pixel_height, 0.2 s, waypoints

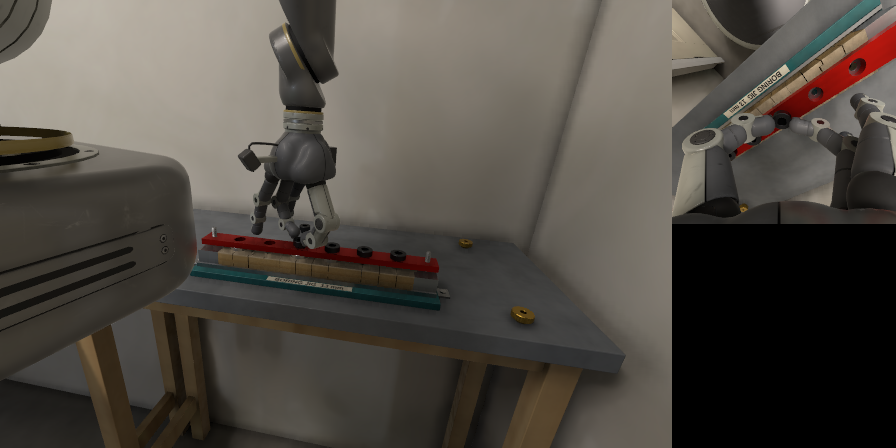R -51 199 476, -1 100 1, -66 -2 75, 17, tips 0 -24 158, 30 95 176, 0 17 160, -30 95 176. Base. Camera 268, 2 33 94, 100 -5 0

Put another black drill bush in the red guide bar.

R299238069500500500502t500498500i500500500m500501500r500500500 B500500500
